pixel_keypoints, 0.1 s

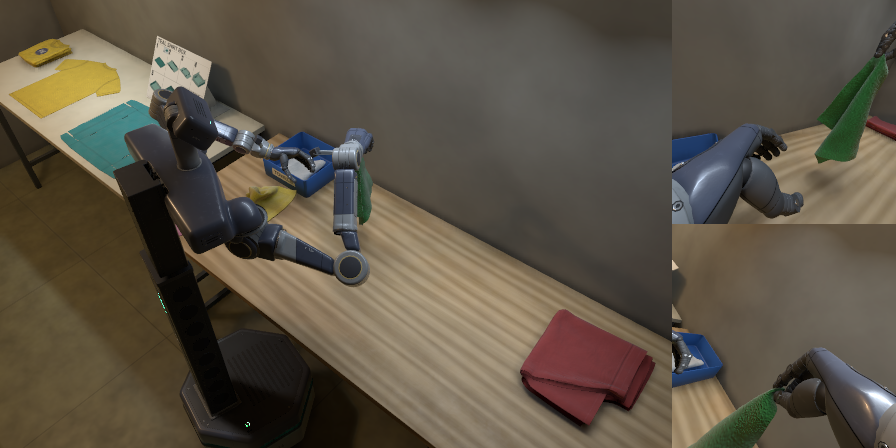R 64 -229 1819, 16 28 95, 15 -96 25, 0, tips 16 42 124, 24 56 127, 5 40 122, -13 47 122, -28 49 110. L -117 -178 2072, 54 84 0, -82 53 -23, 63, tips 15 -8 124, 21 -86 125, 4 -86 125, -12 -86 122, -28 -88 109. Base. Camera 2305, -6 -72 -69

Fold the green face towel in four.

R514365501519394500520385500t503530484i496478491m500499500r500501500l500501500 L448382500458432501475416500t500500500i500500500m500500500r500500500l500499500 B486479521
